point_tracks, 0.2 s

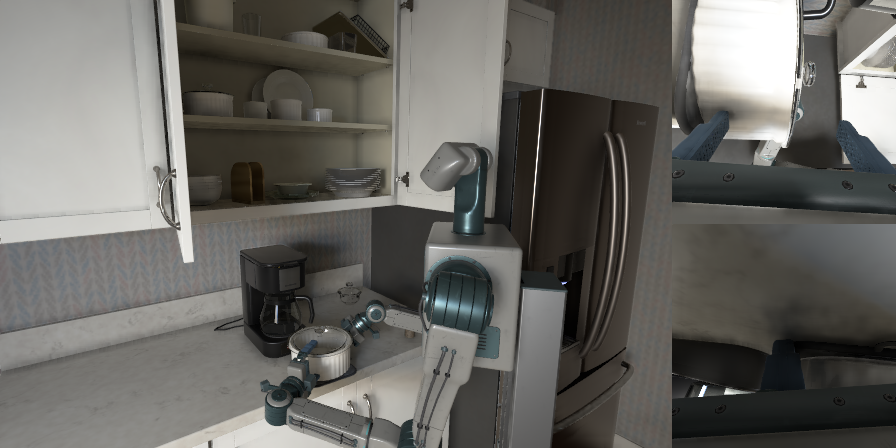R -11 457 1406, -75 65 10, 25 42 -87, 0. L -67 422 1162, 40 -26 88, -5 -96 -26, 110. Camera 712, -1 -98 -17
0: (356.4, 325.1, 1.394)
1: (331.5, 343.5, 1.415)
2: (332.8, 347.2, 1.397)
10: (294.3, 384.4, 1.056)
11: (312.0, 341.1, 1.145)
12: (314.7, 377.7, 1.179)

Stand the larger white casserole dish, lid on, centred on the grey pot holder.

0: (356.4, 321.9, 1.397)
1: (331.5, 340.2, 1.418)
2: (332.8, 344.0, 1.400)
10: (293.9, 385.3, 1.055)
11: (311.7, 341.8, 1.144)
12: (314.4, 378.4, 1.178)
